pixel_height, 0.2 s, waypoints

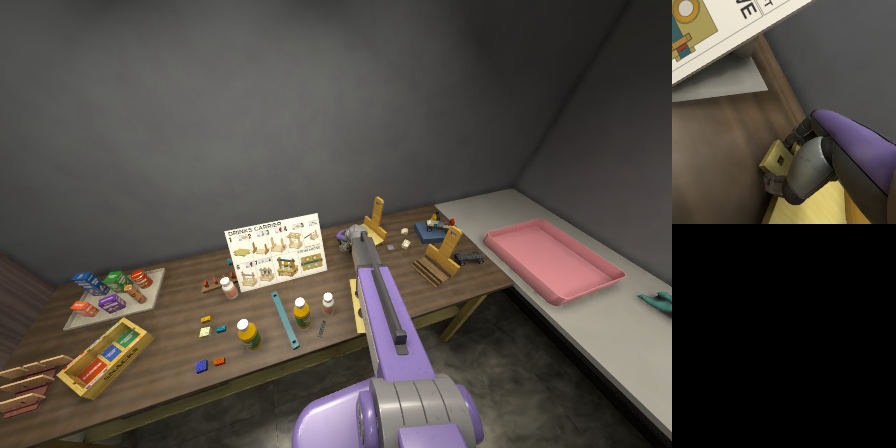R 43 868 779, 16 98 13, -64 0 77, 19, tips 19 18 122, 16 73 123, 7 32 71, -8 28 65, -17 31 56. Base. Camera 897, 0 67 74, 100 0 0

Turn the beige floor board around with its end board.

R345247030500482500485t497534488i504463489m500501499r500501498l500500501 B500500500
